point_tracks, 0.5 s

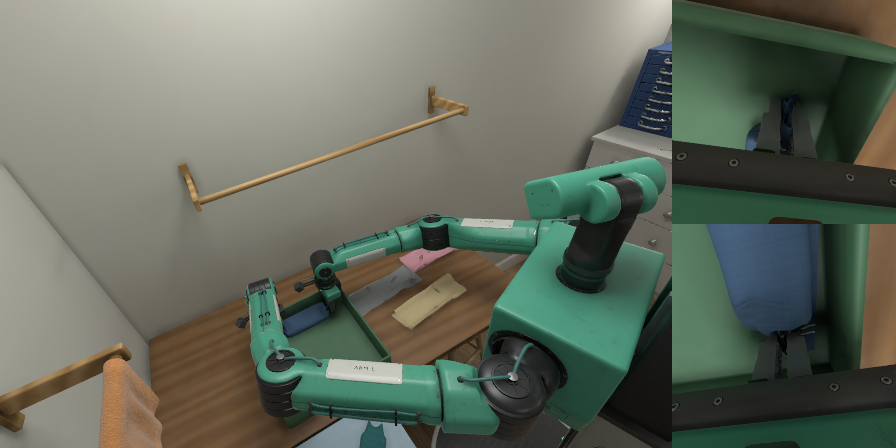R -17 291 1174, 12 79 60, -46 -49 74, 6. L -193 365 1114, 13 79 60, -46 -49 74, 7. Base. Camera 1730, -13 -79 -60
0: (325.3, 282.3, 1.102)
1: (331.7, 308.4, 1.164)
2: (328.3, 303.3, 1.184)
10: (268.2, 309.8, 1.042)
11: (275.8, 329.7, 1.124)
12: (278.4, 335.7, 1.104)
base: (0.000, 0.000, 0.000)

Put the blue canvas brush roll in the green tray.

0: (325.5, 282.5, 1.103)
1: (331.8, 308.4, 1.166)
2: (328.5, 303.6, 1.184)
10: (268.3, 310.2, 1.043)
11: (275.9, 330.1, 1.125)
12: (278.4, 335.9, 1.105)
